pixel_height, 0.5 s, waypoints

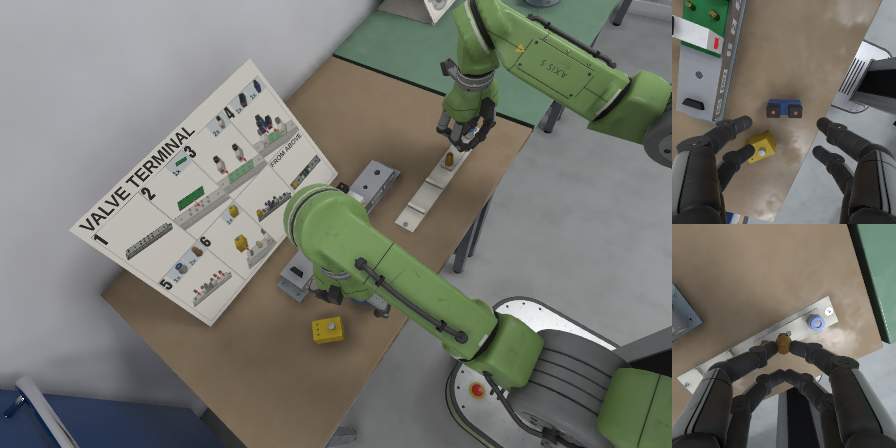R 147 630 519, 0 100 0, 90 0 43, 10, tips 18 -13 146, 18 13 146, -18 6 146, -18 -5 146. L -77 608 200, 0 100 1, 94 0 -33, 71, tips 19 44 146, 18 -44 147, -18 -42 146, -18 43 147. Base. Camera 699, -16 86 48, 98 18 0

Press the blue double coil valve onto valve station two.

R423136117499423500490t500509496i500485493m500486493r500515492 L355295085500500500499t500500500i500500500m500500500r500500500 B500500500
